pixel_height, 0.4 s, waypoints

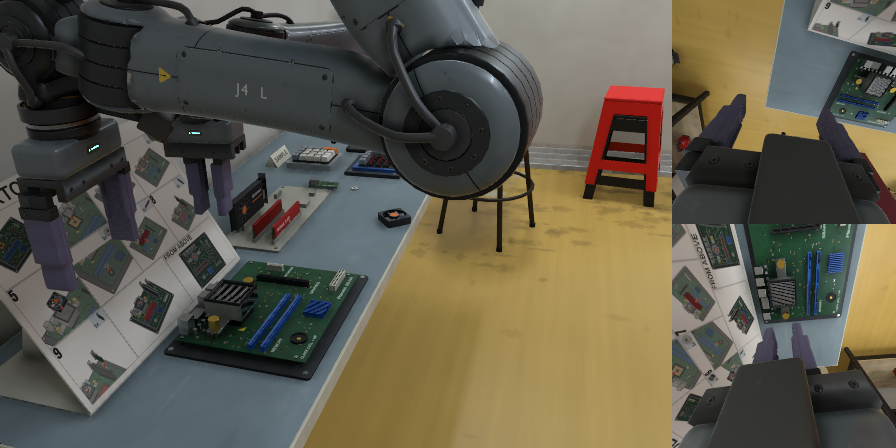R -184 344 817, 0 100 0, 97 0 -24, 22. L -252 285 570, 0 100 0, 27 0 96, 94. Base. Camera 550, -2 42 91, 100 5 0

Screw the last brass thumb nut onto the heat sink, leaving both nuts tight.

R223202193501421500500
